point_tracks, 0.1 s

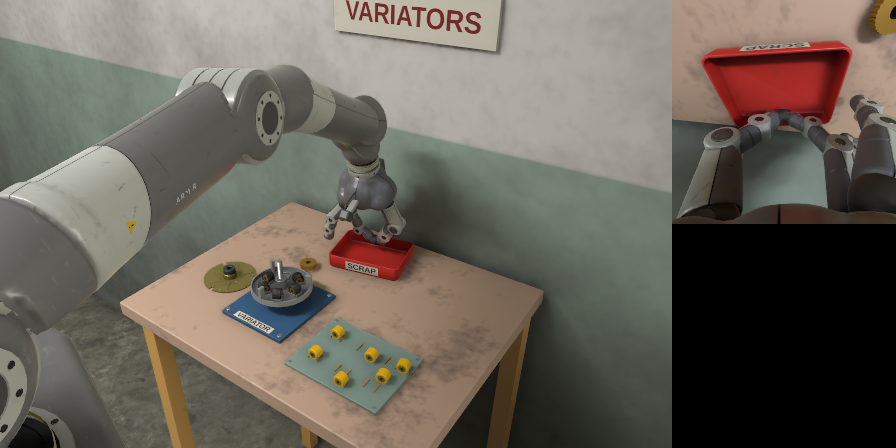R 80 21 1190, 16 70 69, -86 -25 45, 9, tips 0 -17 175, 30 95 176, 0 15 177, -30 95 176. Camera 665, -3 -86 -50
0: (366.8, 190.0, 1.107)
1: (379.8, 234.7, 1.183)
2: (367.6, 231.1, 1.196)
3: (0.000, -0.017, 0.175)
4: (0.030, 0.095, 0.176)
5: (0.000, 0.015, 0.177)
6: (-0.030, 0.095, 0.176)

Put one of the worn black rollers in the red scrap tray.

0: (366.9, 197.8, 1.115)
1: (378.6, 240.5, 1.195)
2: (370.2, 238.0, 1.204)
3: (0.000, 0.000, 0.167)
5: (0.000, -0.013, 0.163)
